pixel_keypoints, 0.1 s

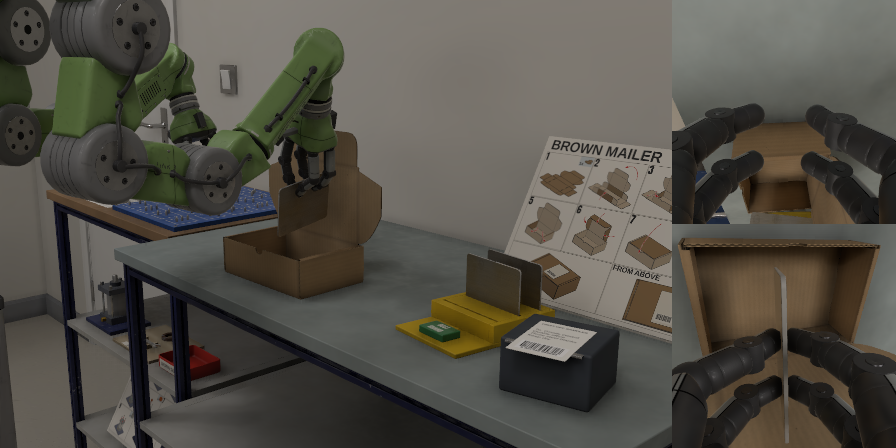R -56 -70 1474, -12 81 58, -67 -49 55, 0, tips 18 -7 146, 18 7 146, -18 7 146, -18 -8 146. L -264 -92 1721, 32 95 -1, 74 -25 62, 26, tips 19 21 146, 18 -21 146, -18 -22 146, -18 20 147. Base. Camera 462, -1 -97 -23

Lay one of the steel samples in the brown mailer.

R468361536459449532451442532t500508496i500488494m500488494r500513494 L355352500381431499365437501t500497499i500504498m500504498r500495498 B500500500
